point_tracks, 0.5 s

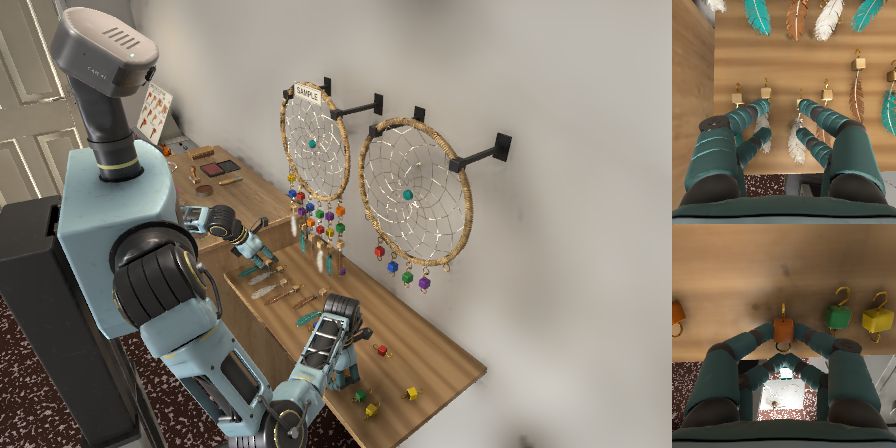R 4 374 986, -4 86 52, 57 44 -69, 14, tips 19 -16 130, 19 14 130, -19 6 127, -19 -4 127. L -212 110 1268, 44 53 72, 57 45 -68, 29, tips 19 23 131, 19 -23 131, -19 -22 131, -19 22 131. Base. Camera 874, -1 -84 -54
0: (338.6, 343.8, 0.924)
1: (332.6, 374.1, 0.998)
2: (340.6, 384.0, 0.974)
3: (0.019, -0.016, 0.130)
4: (0.019, 0.014, 0.130)
5: (-0.019, 0.006, 0.127)
6: (-0.019, -0.004, 0.127)
10: (242.8, 238.8, 1.182)
11: (269.9, 262.7, 1.252)
12: (262.6, 254.6, 1.285)
13: (0.019, 0.023, 0.131)
14: (0.019, -0.023, 0.131)
15: (-0.019, -0.022, 0.131)
16: (-0.019, 0.022, 0.131)
base: (0.000, 0.000, 0.000)

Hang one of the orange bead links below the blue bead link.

0: (332.0, 315.6, 0.900)
1: (350.6, 332.8, 0.993)
2: (355.8, 338.1, 0.980)
3: (0.019, 0.001, 0.124)
4: (0.019, -0.011, 0.118)
5: (-0.019, -0.010, 0.118)
6: (-0.019, 0.011, 0.118)
10: (242.8, 238.9, 1.181)
11: (269.9, 262.7, 1.251)
12: (262.6, 254.5, 1.285)
13: (0.019, 0.022, 0.132)
15: (-0.019, -0.023, 0.131)
16: (-0.019, 0.023, 0.131)
